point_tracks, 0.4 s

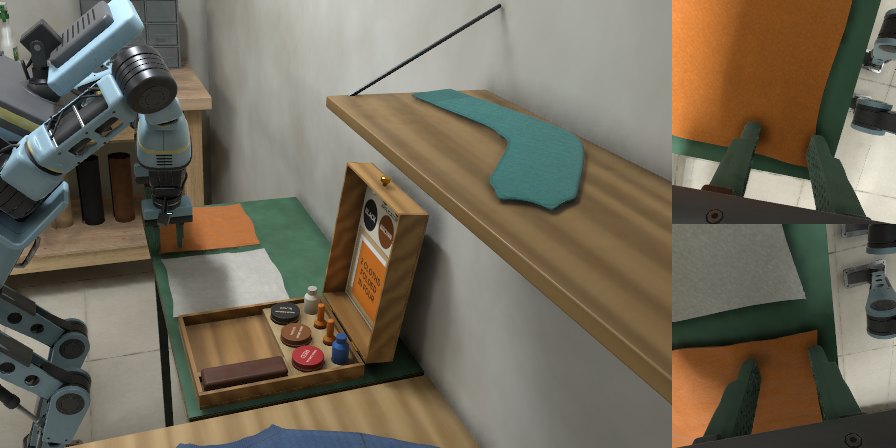R -408 47 1610, -11 80 59, -93 12 -34, 40. L -477 -45 1784, 1 96 29, -94 11 -33, 40. Base. Camera 799, 6 -89 -44
0: (166.0, 201.8, 1.539)
1: (180.3, 240.6, 1.620)
2: (155.2, 243.7, 1.600)
10: (155.0, 162.7, 1.750)
11: (147.6, 207.4, 1.774)
12: (170.1, 205.2, 1.794)
base: (0.000, 0.000, 0.000)

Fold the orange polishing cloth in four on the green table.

0: (166.5, 202.8, 1.540)
1: (180.8, 241.6, 1.621)
2: (155.7, 244.7, 1.600)
10: (155.9, 163.2, 1.751)
11: (148.5, 207.9, 1.776)
12: (171.0, 205.6, 1.795)
